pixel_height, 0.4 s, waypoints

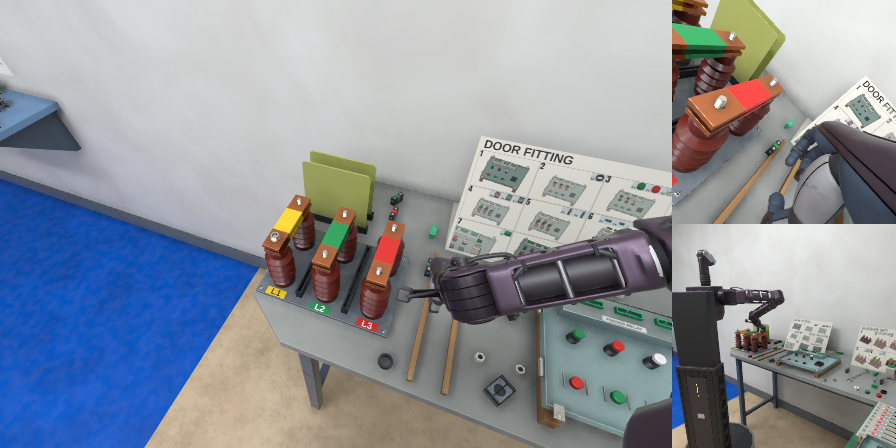R 176 539 302, 0 100 0, 20 0 98, 18, tips 14 18 90, 14 61 91, 5 36 62, -8 34 55, -18 32 50. Base. Head -9 49. Camera 714, 0 75 66, 100 0 0

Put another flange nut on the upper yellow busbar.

R496328139500507500500t500500500i500500500m500500499r500500500l500500500 B500500500
